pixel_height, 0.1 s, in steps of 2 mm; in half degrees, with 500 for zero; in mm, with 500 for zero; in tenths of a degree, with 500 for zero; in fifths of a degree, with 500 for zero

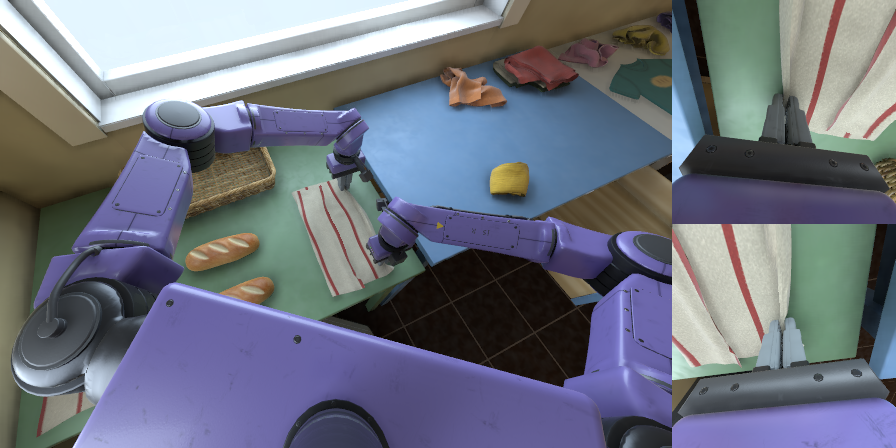R 120 623 216, -2 100 -1, 92 3 39, 7. L 23 623 454, -3 100 -1, -92 -3 -39, 7. Base. Head 14 63. Camera 1427, 0 89 45, 100 0 0

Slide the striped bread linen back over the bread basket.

R379257409502500496499 L340181409502500496499 B500500500 E500500
